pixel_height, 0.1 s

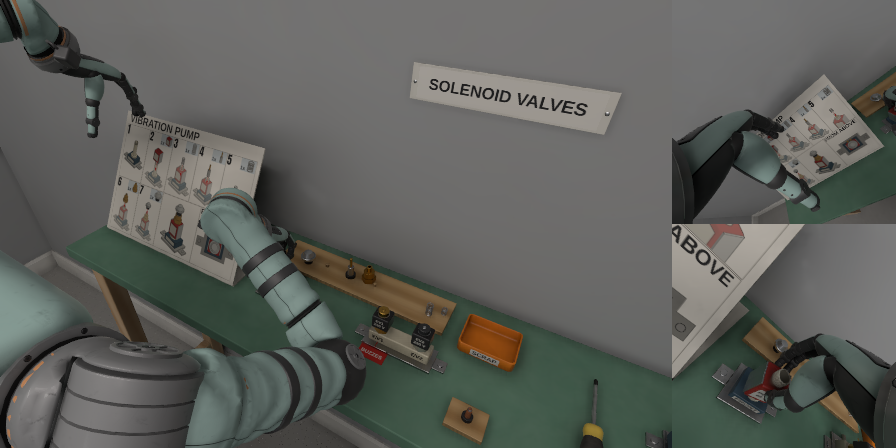R -115 541 617, 0 100 1, 62 -1 79, 32, tips 11 19 104, 21 62 105, 6 64 105. L -354 248 633, 0 100 0, -34 0 -94, 81, tips 13 10 103, 18 -89 104, 3 -90 105. Base. Camera 617, 1 58 81, 100 -1 0

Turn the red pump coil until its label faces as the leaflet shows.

R275263077499506500485t503516495i498488497m499494498 L116119370500500500500 B500500500
